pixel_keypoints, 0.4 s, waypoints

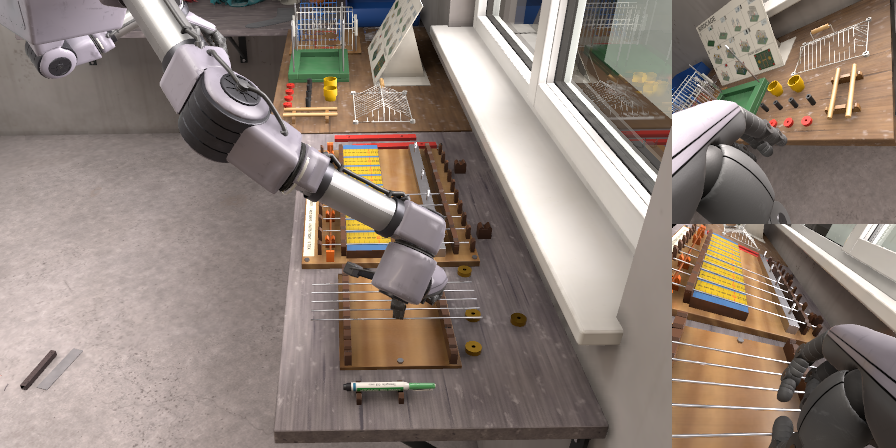R 117 138 1086, -6 70 71, 47 -61 64, 4, tips 15 33 108, 22 60 110, 5 43 74, -11 40 66, -27 37 59. L -363 -463 1778, 1 84 53, -76 35 -54, 96, tips 15 12 123, 26 -105 124, 5 -106 125, -16 -106 122, -40 -102 103. Base. Camera 743, -1 -85 -53

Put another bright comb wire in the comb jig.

R575574516562650514568633516t500500500i500500500m500500500r500500500l500500499 Lt500500500i500500500m500500500 B500500500
